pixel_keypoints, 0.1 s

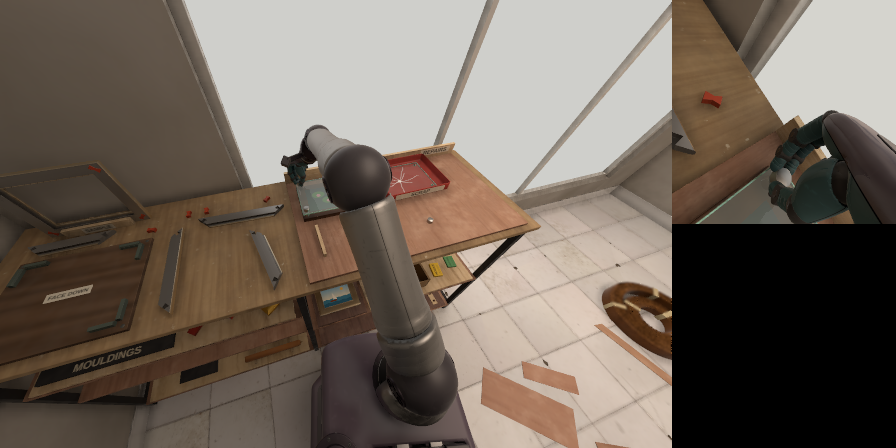R -138 -156 832, 1 65 76, -70 -54 47, 10, tips 15 35 123, 23 58 124, 6 62 125, -10 42 57, -22 41 51. Base. Camera 610, 0 -64 -77

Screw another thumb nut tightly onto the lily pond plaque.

R457394500463439502462434499t503522491i499493497m499487495r499501500l500500500 B500500500
